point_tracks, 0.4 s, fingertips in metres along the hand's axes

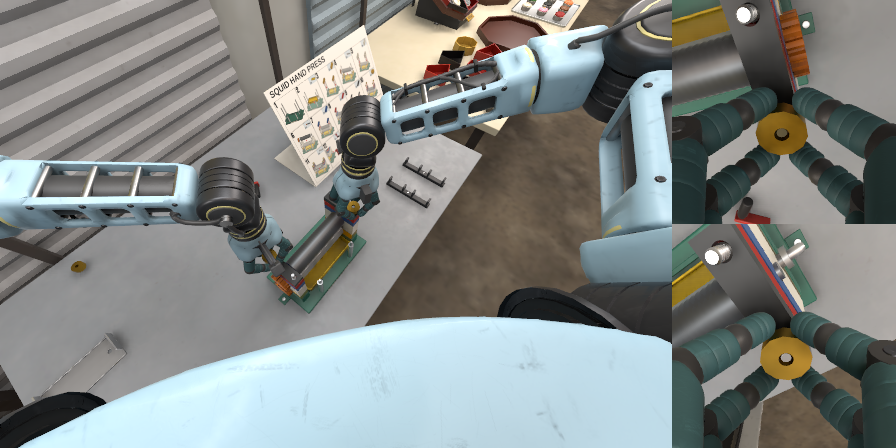R 38 -38 573, 0 47 88, 94 -31 17, 8, tips 18 -12 131, 19 12 131, -19 12 131, -19 -11 131. L -137 65 517, 0 47 88, -81 52 -27, 8, tips 19 12 131, 19 -12 131, -19 -10 130, -19 11 131. Base. Camera 672, 0 -47 -88
0: (356.1, 171.2, 0.467)
1: (346.2, 207.8, 0.571)
2: (357.6, 204.2, 0.575)
3 thumb: (0.018, -0.012, 0.131)
4 index: (0.019, 0.012, 0.131)
5 middle: (-0.019, 0.012, 0.131)
6 ring: (-0.019, -0.011, 0.131)
10: (249.9, 228.3, 0.411)
11: (261.4, 258.8, 0.514)
12: (273.5, 251.1, 0.521)
13 thumb: (0.019, 0.012, 0.131)
14 index: (0.019, -0.012, 0.131)
15 middle: (-0.019, -0.010, 0.130)
16 ring: (-0.019, 0.011, 0.131)
base: (0.000, 0.000, 0.000)

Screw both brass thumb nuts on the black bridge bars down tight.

0: (356.5, 171.4, 0.467)
1: (348.3, 212.8, 0.564)
2: (356.4, 199.9, 0.580)
3 thumb: (0.018, -0.017, 0.131)
4 index: (0.019, 0.019, 0.131)
5 middle: (-0.019, 0.017, 0.131)
6 ring: (-0.019, -0.017, 0.131)
10: (249.8, 228.4, 0.411)
11: (264.0, 263.9, 0.508)
12: (270.8, 246.4, 0.526)
13 thumb: (0.019, 0.017, 0.131)
14 index: (0.019, -0.017, 0.131)
15 middle: (-0.019, -0.018, 0.131)
16 ring: (-0.019, 0.017, 0.131)
